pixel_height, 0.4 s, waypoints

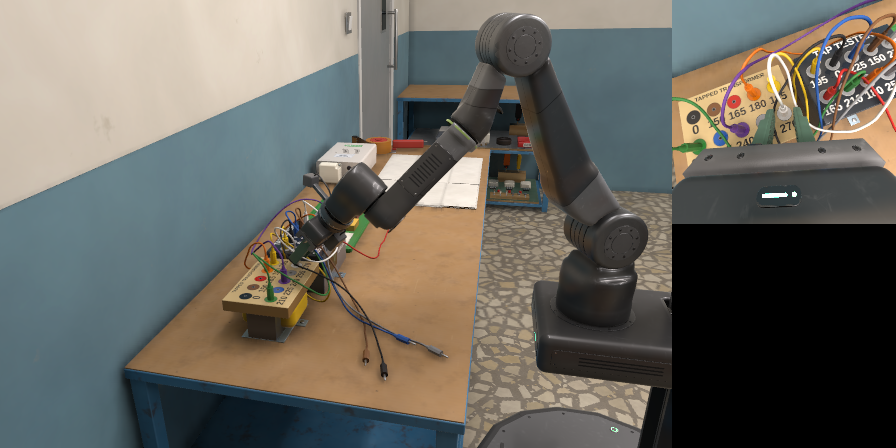R -89 503 1072, -55 76 35, 54 0 84, 26. Base. Camera 628, -1 38 93, 100 3 0

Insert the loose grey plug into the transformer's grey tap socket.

R320237173500500500500
